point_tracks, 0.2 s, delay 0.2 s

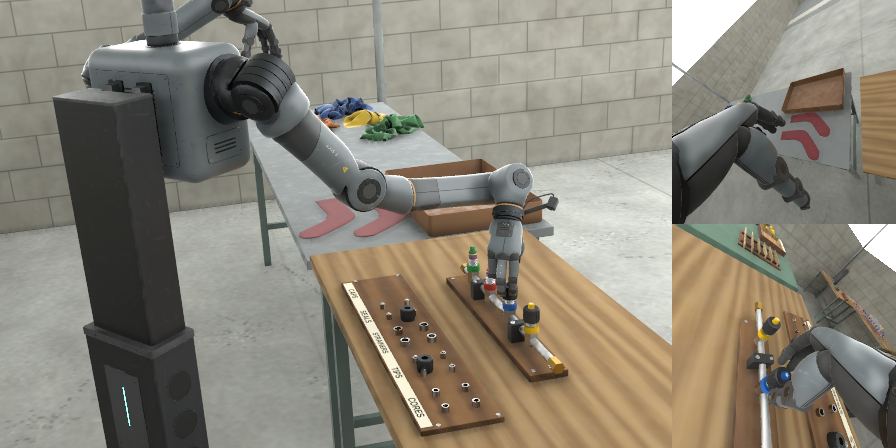R 365 128 1758, 6 94 33, -35 33 -88, 39, tips 17 19 124, 26 74 125, 6 74 125, -13 40 64. L -195 -430 2168, 7 94 34, -61 31 -73, 96, tips 17 13 122, 29 -106 123, 6 -107 125, -18 -107 121. Base. Camera 841, -7 -94 -34
0: (509.9, 230.5, 1.718)
1: (511.8, 278.9, 1.784)
2: (507.0, 290.0, 1.732)
3: (0.017, 0.019, 0.124)
4: (0.026, 0.074, 0.125)
5: (0.006, 0.074, 0.125)
6: (-0.013, 0.040, 0.064)
10: (254.6, 8.6, 2.128)
11: (243.7, 60.0, 2.125)
12: (274.2, 52.8, 2.210)
13: (0.017, 0.013, 0.122)
14: (0.029, -0.106, 0.123)
15: (0.006, -0.107, 0.125)
16: (-0.018, -0.107, 0.121)
base: (0.000, 0.000, 0.000)

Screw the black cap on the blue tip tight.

0: (509.8, 230.5, 1.719)
1: (509.0, 278.8, 1.786)
2: (509.7, 290.1, 1.731)
3: (0.017, 0.018, 0.124)
6: (-0.013, 0.040, 0.067)
10: (254.5, 8.6, 2.128)
11: (243.7, 60.0, 2.126)
12: (274.1, 52.8, 2.210)
